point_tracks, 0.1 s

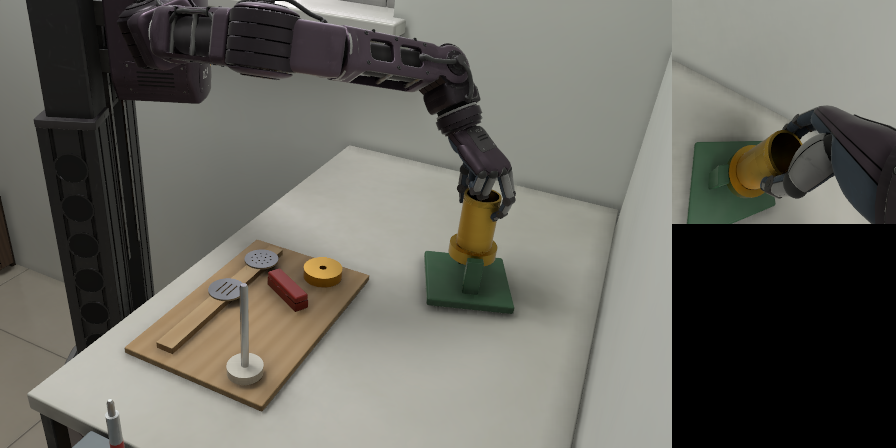R 214 -29 934, -6 87 50, 69 40 -60, 47, tips 13 10 104, 20 70 105, 5 69 105, -8 36 47, -18 35 43. Base. Camera 569, 6 -87 -49
0: (495.3, 126.7, 0.875)
1: (461.6, 194.8, 0.955)
2: (499.2, 211.9, 0.914)
3: (0.013, 0.010, 0.104)
4: (0.020, 0.070, 0.105)
5: (0.005, 0.069, 0.105)
6: (-0.008, 0.036, 0.047)
7: (-0.018, 0.035, 0.043)
base: (0.000, 0.000, 0.000)

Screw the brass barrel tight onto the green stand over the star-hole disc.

0: (494.6, 125.6, 0.875)
1: (470.4, 194.6, 0.955)
2: (489.7, 210.4, 0.914)
3: (0.014, 0.027, 0.102)
4: (0.019, 0.061, 0.104)
5: (0.005, 0.059, 0.103)
